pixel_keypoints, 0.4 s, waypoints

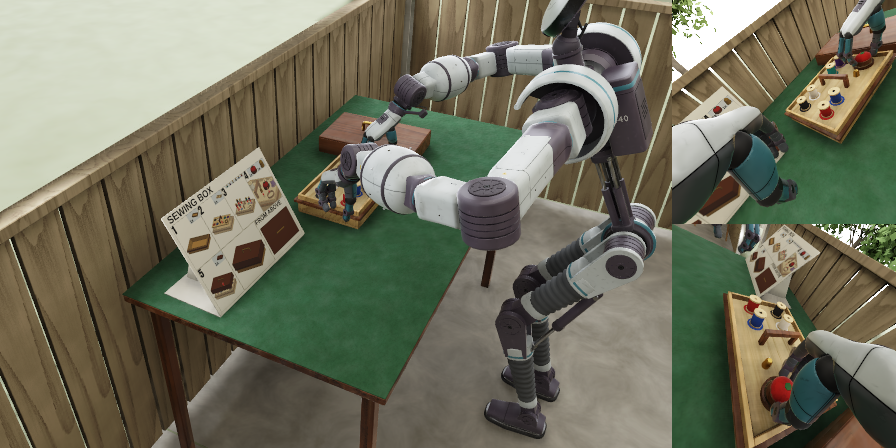R 145 -221 2157, 0 81 59, -93 22 -30, 41, tips 22 25 153, 30 88 155, 6 86 154. L 7 -41 1782, -1 81 59, 61 47 -64, 50, tips 21 -23 153, 30 -93 155, 6 -93 155. Base. Camera 1158, 1 -81 -58

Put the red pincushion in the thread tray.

R543358502547403501535407503t501510498i500492499m500498500 L502422500510486498493467501t500500500i500500500m500500500 B500500500
